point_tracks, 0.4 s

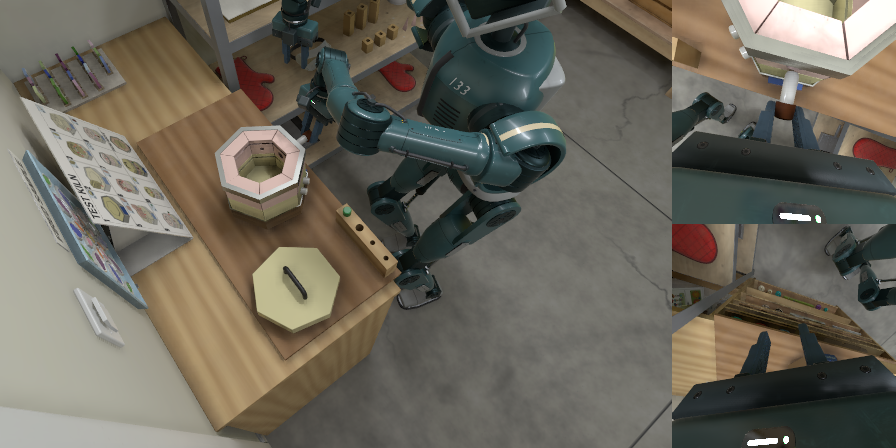R -111 -451 1220, -6 54 84, 93 34 -15, 40. L -70 -236 1165, -29 65 70, -68 -66 33, 25. Base. Camera 1872, 2 -46 -89
0: (294.1, 19.5, 1.120)
1: (284.8, 56.6, 1.225)
2: (304.8, 62.8, 1.216)
10: (320.7, 94.6, 1.081)
11: (302.9, 128.5, 1.173)
12: (314.2, 138.5, 1.158)
base: (0.000, 0.000, 0.000)

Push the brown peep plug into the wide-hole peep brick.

0: (294.1, 19.5, 1.119)
1: (284.8, 56.6, 1.225)
2: (304.8, 62.8, 1.216)
10: (318.4, 96.4, 1.079)
11: (301.6, 131.4, 1.168)
12: (310.5, 139.4, 1.157)
